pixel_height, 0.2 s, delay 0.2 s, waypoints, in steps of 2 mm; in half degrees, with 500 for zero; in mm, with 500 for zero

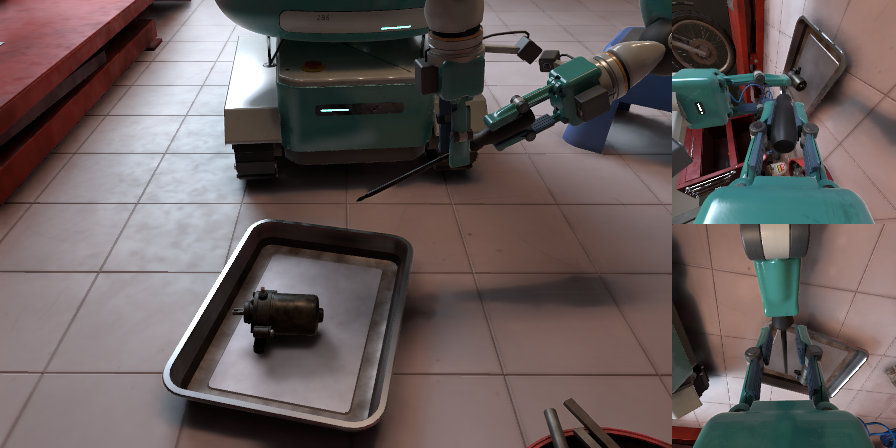R 159 342 651, 12 99 2, 17 0 -98, 30. L 222 320 663, -89 43 -16, 41 90 11, 22. Camera 566, 0 58 81, 100 0 0

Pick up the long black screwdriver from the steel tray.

R450138119500500500499 L500128123499500500478
